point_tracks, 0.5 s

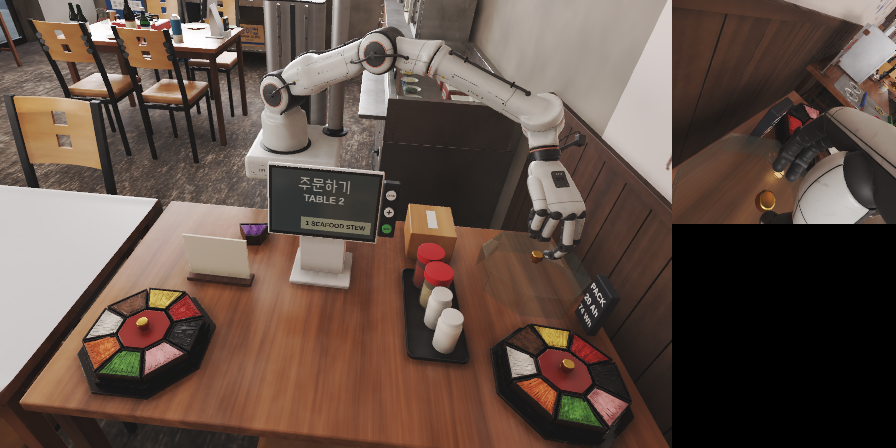R 499 42 953, -4 80 60, 18 60 -78, 50, tips 21 31 177, 34 102 178, 9 102 177, -14 57 94, -30 56 84. Base. Camera 719, 5 -80 -60
0: (562.8, 198.7, 0.881)
1: (535.3, 231.5, 0.981)
2: (552.5, 250.1, 0.926)
3: (0.021, 0.031, 0.177)
4: (0.034, 0.102, 0.178)
5: (0.009, 0.102, 0.177)
6: (-0.014, 0.057, 0.094)
7: (-0.030, 0.056, 0.084)
base: (0.000, 0.000, 0.000)

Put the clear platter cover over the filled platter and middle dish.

0: (558.2, 207.8, 0.897)
1: (533.2, 241.0, 0.991)
2: (546.7, 256.1, 0.946)
3: (0.021, 0.038, 0.177)
4: (0.034, 0.094, 0.178)
5: (0.009, 0.095, 0.177)
6: (-0.014, 0.057, 0.093)
